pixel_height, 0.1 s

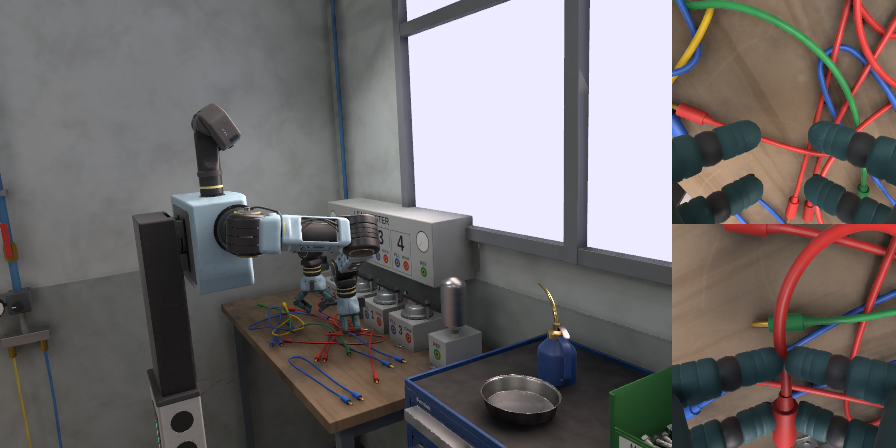R 3 616 1500, 4 100 0, -6 1 100, 0, tips 18 -8 106, 19 8 107, -19 12 107, -19 -11 106. L -111 581 1636, 0 100 0, 100 0 -4, 23, tips 19 20 109, 19 -20 109, -19 -20 109, -19 20 109. Base. Camera 674, -1 17 99, 100 7 0

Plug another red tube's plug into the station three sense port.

R376340049500463499501t500514487i500479476m500477476r500522476 L314312094500500500501t500500500i500500500m500500500r500500500 B500500500
